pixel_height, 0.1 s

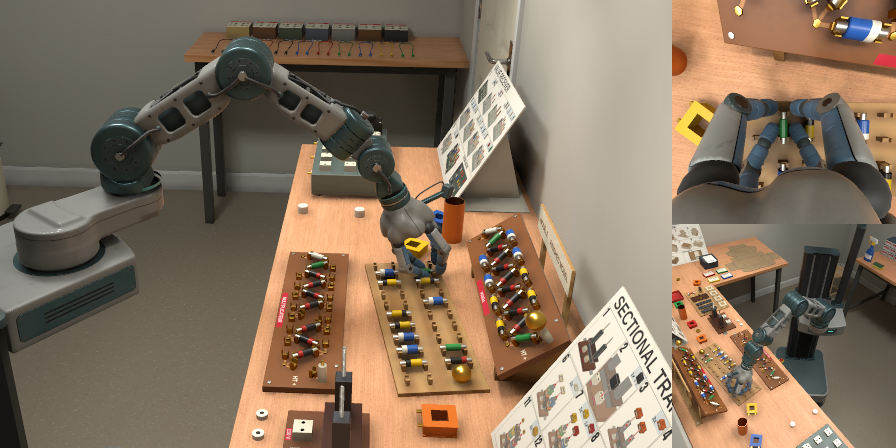R 196 761 1380, 45 89 5, -55 32 -77, 29, tips 0 -24 158, 24 0 158, 0 23 157, -24 0 157. Base. Camera 794, 1 44 90, 100 -1 0

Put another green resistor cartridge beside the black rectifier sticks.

R428266030500500500501i499500500m500502500r500500501 B500500500
